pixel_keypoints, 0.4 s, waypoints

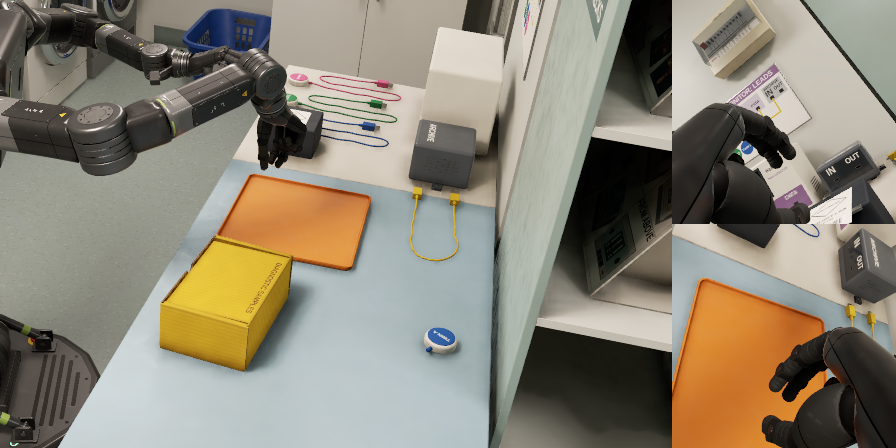R -128 -123 1773, -19 90 40, 52 -25 82, 20, tips 15 30 124, 24 65 125, 6 64 126, -10 40 66, -21 39 60. L -215 -328 2130, 79 59 17, -59 64 50, 40, tips 15 -19 124, 24 -74 126, 7 -74 125, -10 -40 66, -21 -39 60. Base. Camera 1853, 12 -85 -52

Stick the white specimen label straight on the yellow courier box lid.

R444321498429410500439405497t500500500r500500499l500500500 L367243498400307499416275498t500500500r500500499l500500500 B498517511
